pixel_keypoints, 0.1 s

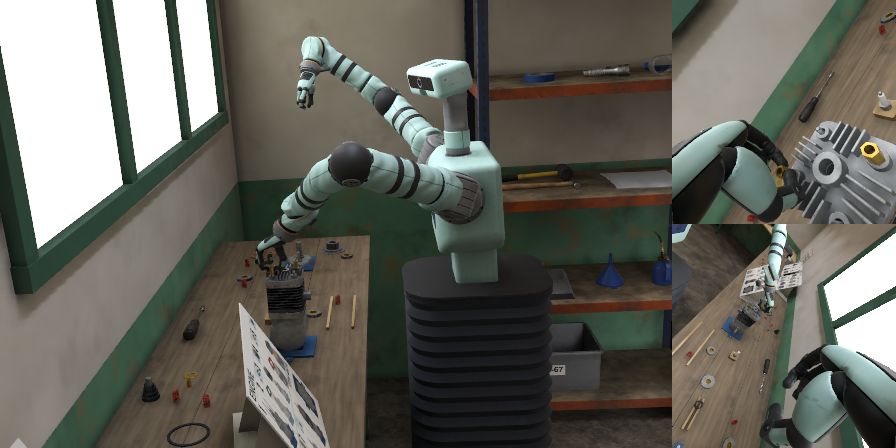R -94 -360 2443, -2 95 31, -39 28 -88, 12, tips 14 22 91, 14 57 92, 6 36 63. L -163 124 1973, 7 96 28, 95 3 -32, 0, tips 18 -31 90, 15 -49 91, 5 -38 53. Base. Camera 886, -7 -96 -28

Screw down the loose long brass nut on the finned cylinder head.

R470270499471326501466329498t500499500m500500499 L430504498437572499433572498t499498499i500502499m500500500 B500500500
